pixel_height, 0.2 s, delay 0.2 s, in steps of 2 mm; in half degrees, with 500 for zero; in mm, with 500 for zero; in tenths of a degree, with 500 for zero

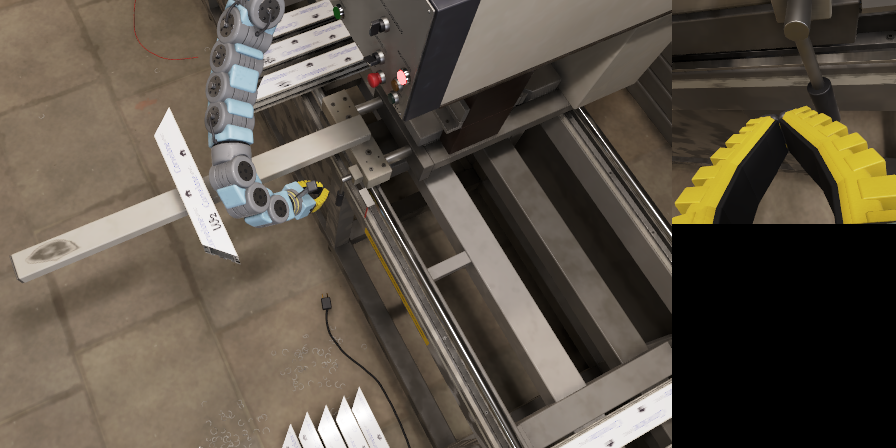R 44 1480 688, 59 60 54, 67 0 -74, 0. Base. Camera 2293, 5 93 37, 100 -5 0

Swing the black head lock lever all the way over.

R330185386498495502500 B500500500
